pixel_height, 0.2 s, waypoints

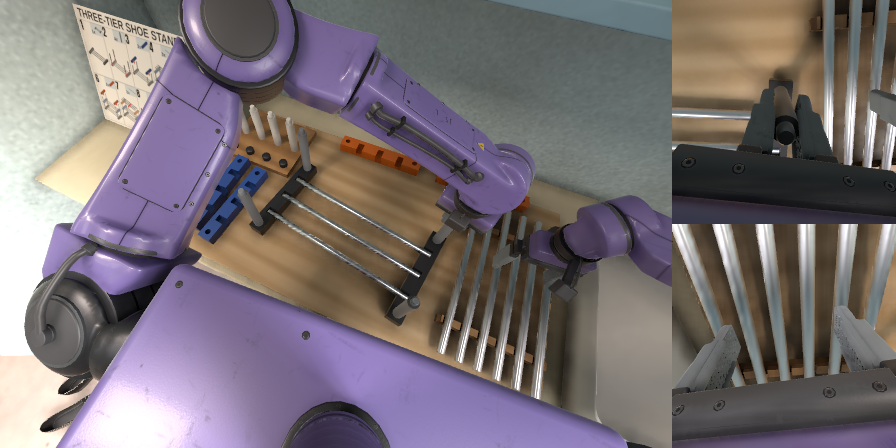R 402 550 165, 0 100 0, -94 0 34, 94. L 248 492 252, 16 97 20, 77 0 -64, 21. Base. Head 20 64. Camera 635, 0 90 44, 100 0 0

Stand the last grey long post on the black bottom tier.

R522267084500500500500 L452221135499500501479 B500500500
